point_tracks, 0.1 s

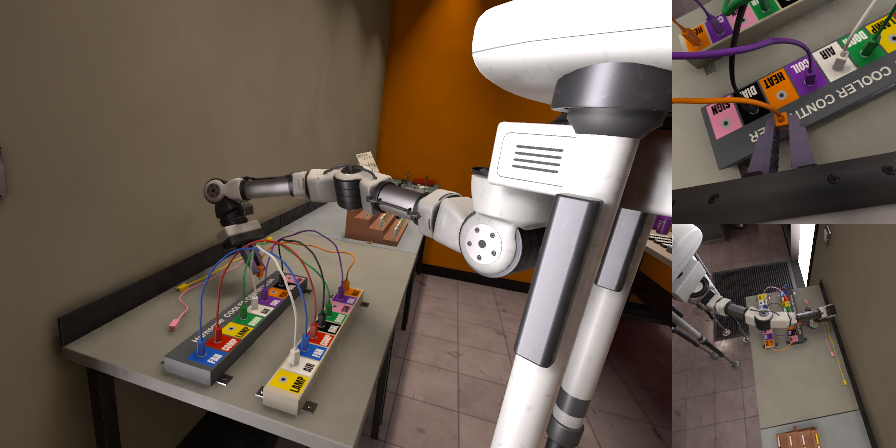R -200 113 904, 46 88 -12, -55 18 -82, 12. Base. Camera 449, 8 -96 -27
0: (236.4, 225.7, 0.918)
1: (261.2, 265.5, 0.917)
2: (251.9, 269.0, 0.890)
base: (0.000, 0.000, 0.000)

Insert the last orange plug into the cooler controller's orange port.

0: (240.6, 229.3, 0.912)
1: (265.4, 269.2, 0.908)
2: (257.0, 272.5, 0.884)
